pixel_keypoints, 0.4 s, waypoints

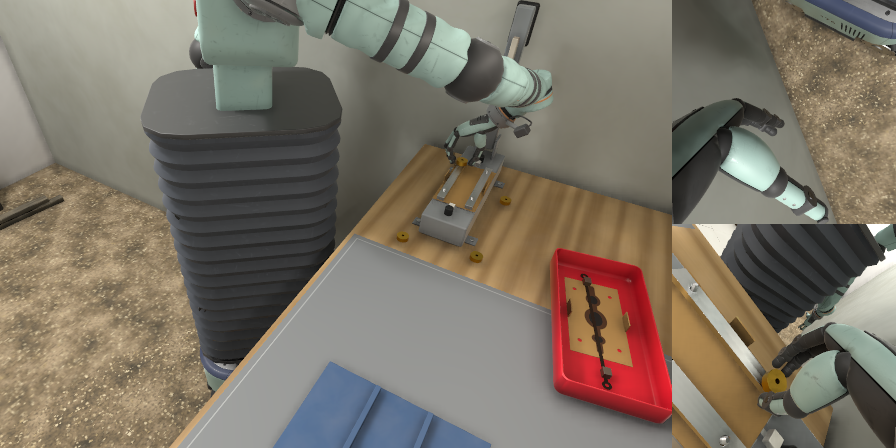R 289 -147 1015, -4 77 64, -94 -24 23, 28, tips 13 19 105, 20 60 106, 5 60 105. L -349 -144 1510, -75 38 55, -66 -49 -57, 81, tips 13 10 103, 18 -89 104, 3 -89 105. Base. Camera 1366, 3 -77 -64

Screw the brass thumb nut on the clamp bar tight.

R636330500630405502619400498t500506500i500493500m500494500 L420412500 B500500500
